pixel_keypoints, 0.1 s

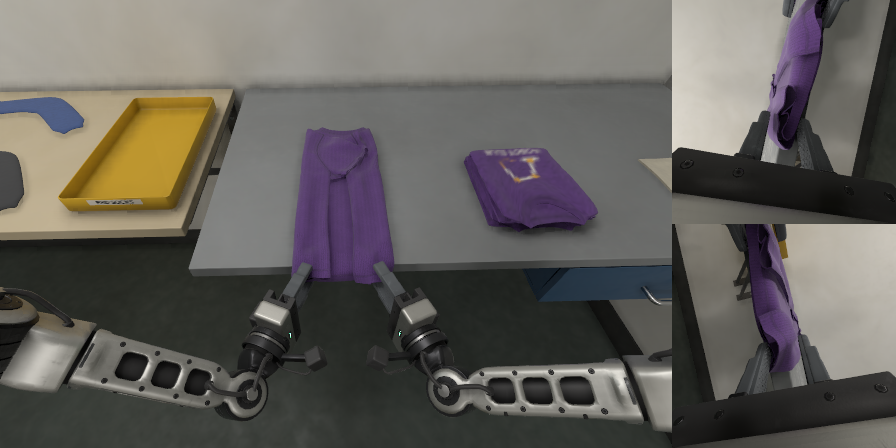R 79 94 583, -41 -66 63, 0 -69 -73, 35. L -55 96 581, 37 -67 65, 0 70 72, 34. Base. Head 0 49. Camera 1302, 0 -66 -75

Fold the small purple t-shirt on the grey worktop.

R580668495541590489544570503 L436672493470592488468571501 B500500500 E499499
